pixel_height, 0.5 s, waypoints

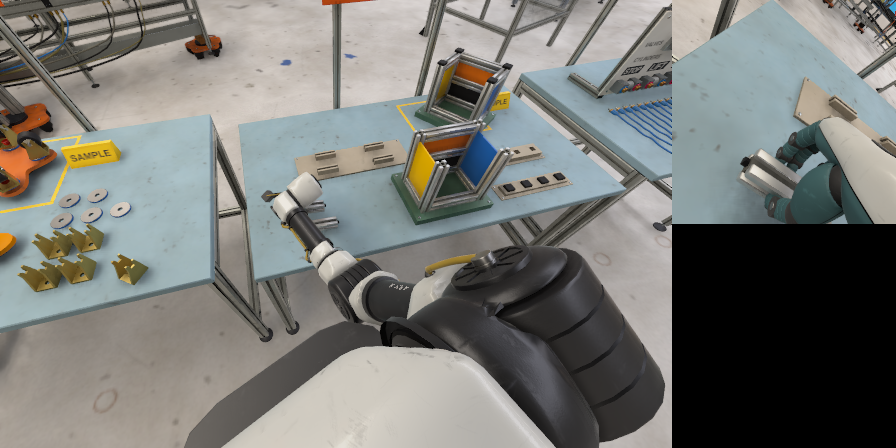R -113 712 569, 0 100 0, -19 0 98, 22, tips 15 26 124, 24 62 125, 6 62 125, -10 42 56, -22 41 51. Base. Head -35 55. Camera 766, 0 82 57, 100 0 0

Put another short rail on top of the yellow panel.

R323191107500532498486t502519495i499491497m500490496r500501499l501500500 B500500500 E503500
